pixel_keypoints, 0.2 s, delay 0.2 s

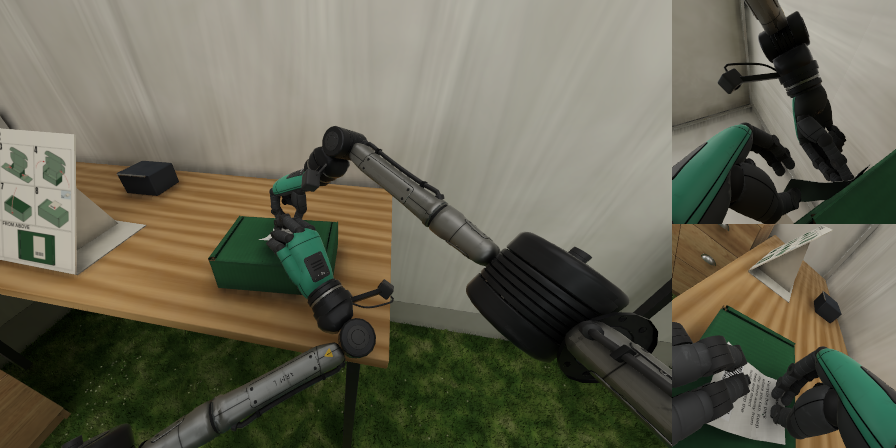R -103 -4 568, -9 78 62, -94 -28 22, 4, tips 15 37 124, 23 56 125, 6 57 125, -10 40 66, -21 39 59. L -96 24 482, -64 -21 73, 10 93 36, 21, tips 16 -28 124, 24 -64 125, 6 -64 125, -10 -40 66, -21 -39 59. Base. Head 0 21. Camera 1204, 0 -81 -59

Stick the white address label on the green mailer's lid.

R451427508460502505447496507t501497501i500500500r500500500l501500500 L490572399449549416446522418t499498500i500500500m500500500r500500500l500500500 B500500500 E501501
